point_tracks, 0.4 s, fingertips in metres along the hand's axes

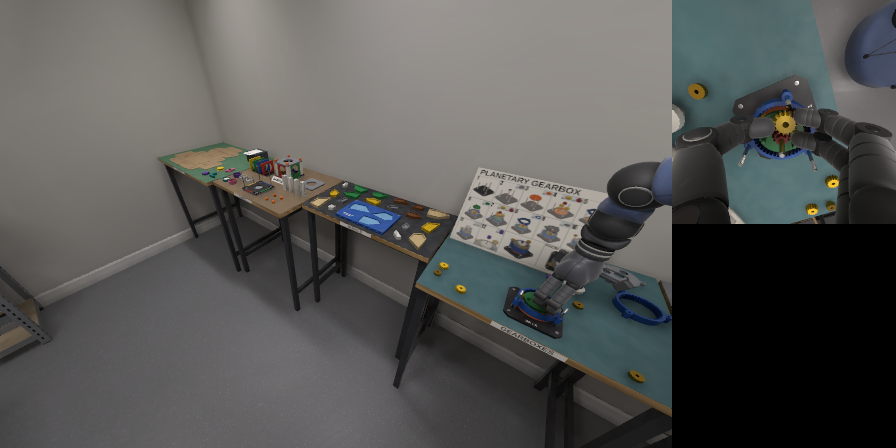R 591 219 655, -2 84 54, -90 21 -38, 20, tips 0 -22 158, 15 20 160, -15 20 160. Base. Camera 614, -1 -83 -56
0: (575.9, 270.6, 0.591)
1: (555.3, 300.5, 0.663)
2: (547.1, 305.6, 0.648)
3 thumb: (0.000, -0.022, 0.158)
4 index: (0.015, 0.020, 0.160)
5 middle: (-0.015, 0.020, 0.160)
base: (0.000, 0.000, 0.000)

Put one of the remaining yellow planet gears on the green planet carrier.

0: (573.4, 273.7, 0.597)
1: (551.9, 303.9, 0.666)
2: (546.7, 307.1, 0.656)
3 thumb: (0.000, -0.020, 0.157)
4 index: (0.015, 0.018, 0.159)
5 middle: (-0.015, 0.019, 0.160)
